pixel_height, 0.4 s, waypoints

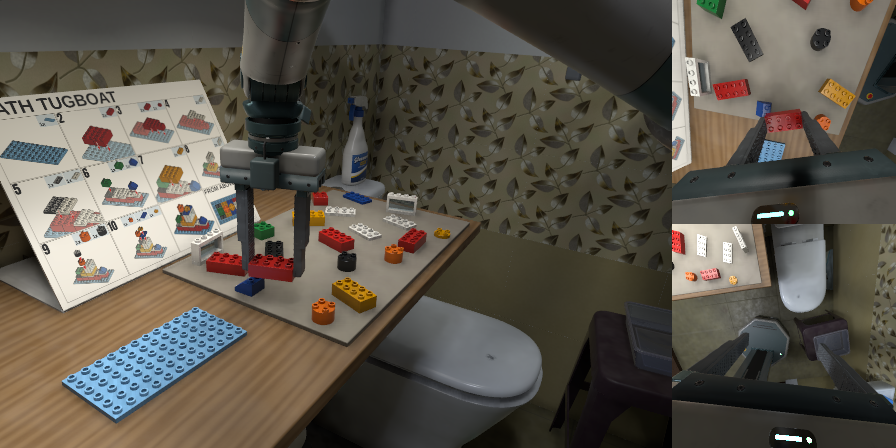R 471 63 955, 0 100 0, 73 0 68, 128. L -72 318 629, 0 100 1, 98 0 -19, 62. Camera 385, 2 38 93, 100 -5 0

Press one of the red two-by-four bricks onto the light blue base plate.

R589071322500500500500 L173309062500529501490
